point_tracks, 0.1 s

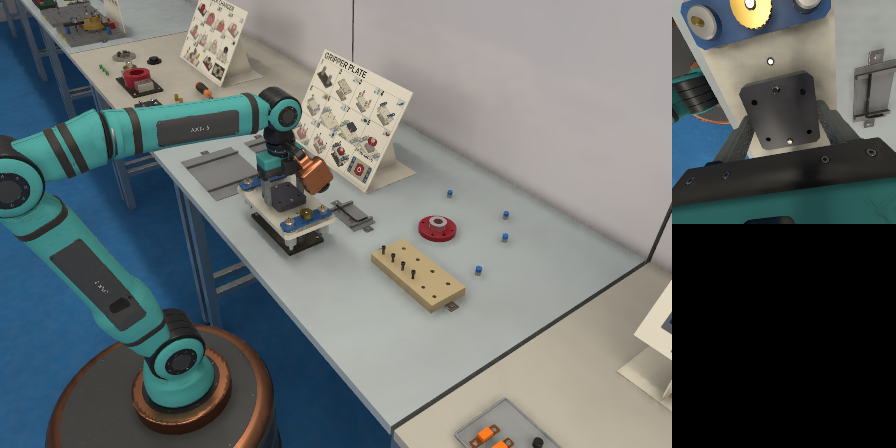R -127 -73 1347, 0 81 59, 83 -33 45, 80. Base. Camera 1700, -1 -80 -59
0: (280.2, 150.0, 1.276)
1: (265.3, 199.6, 1.325)
2: (300.7, 187.0, 1.370)
base: (0.000, 0.000, 0.000)

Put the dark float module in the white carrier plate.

0: (280.3, 152.0, 1.279)
1: (267.3, 200.9, 1.330)
2: (299.0, 189.5, 1.370)
